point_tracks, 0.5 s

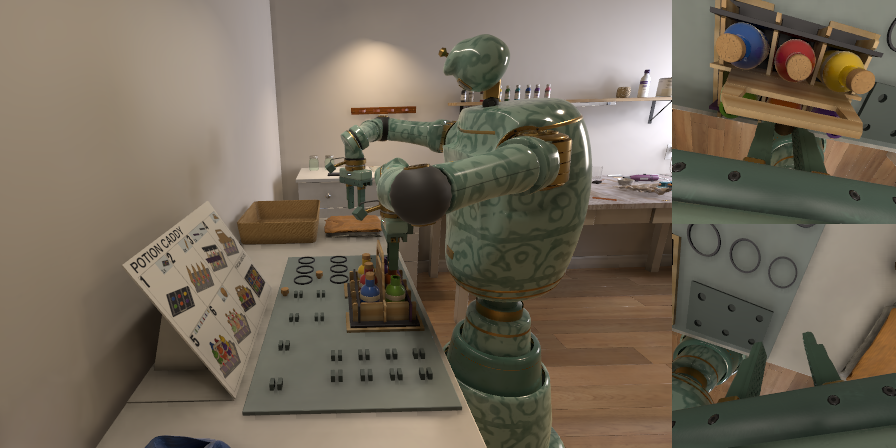R 64 -57 1221, 3 95 30, -58 -22 78, 42. L 138 94 925, 2 95 30, -1 -30 95, 20. Base. Camera 496, -3 -95 -30
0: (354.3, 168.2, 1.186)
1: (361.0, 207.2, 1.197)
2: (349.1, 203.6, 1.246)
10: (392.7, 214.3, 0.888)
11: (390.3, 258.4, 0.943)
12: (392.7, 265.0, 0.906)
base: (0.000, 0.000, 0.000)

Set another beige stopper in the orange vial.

0: (354.1, 168.2, 1.186)
1: (360.8, 207.2, 1.197)
2: (348.9, 203.6, 1.245)
10: (392.9, 214.4, 0.888)
11: (390.4, 257.5, 0.949)
12: (393.6, 266.0, 0.900)
